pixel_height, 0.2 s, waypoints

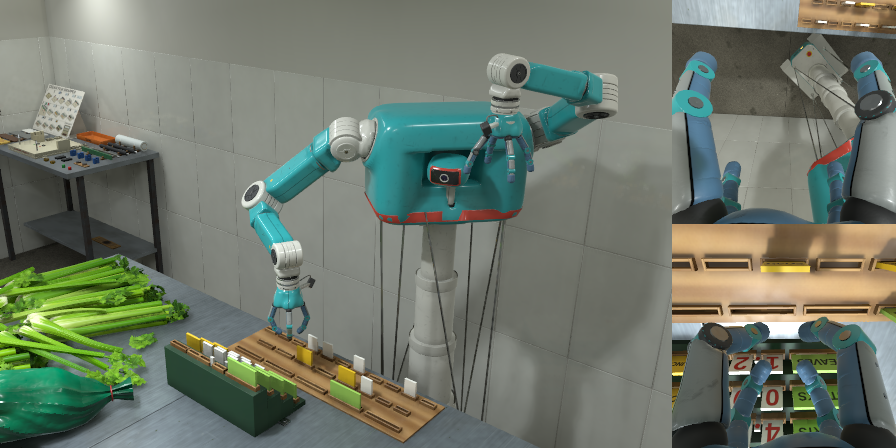R -117 931 1642, 1 100 -3, 8 -3 -100, 38, tips 0 -25 123, 25 0 123, 0 26 123, -25 0 123. L 365 442 1504, 0 100 0, -99 0 -14, 126, tips 0 73 123, 73 0 123, 0 -73 123, -73 0 123. Base. Camera 1063, 0 36 93, 100 -1 0

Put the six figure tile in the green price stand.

R297327113501500500499t500500500r500500500 L498167621500500500500 B500500500
